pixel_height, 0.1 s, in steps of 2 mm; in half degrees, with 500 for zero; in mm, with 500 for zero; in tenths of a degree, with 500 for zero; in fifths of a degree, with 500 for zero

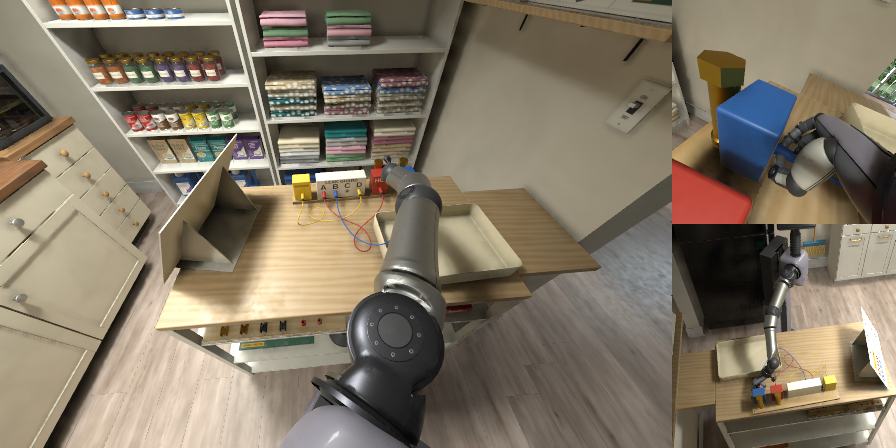R 276 587 696, -1 87 48, 100 0 2, 2, tips 13 28 89, 16 48 91, 6 37 53, -8 36 47. Base. Head -58 49. Camera 1472, 0 75 66, 100 0 0

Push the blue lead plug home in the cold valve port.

R404189443500500500503t500497500i500502500m500500500r500500500 B500500500
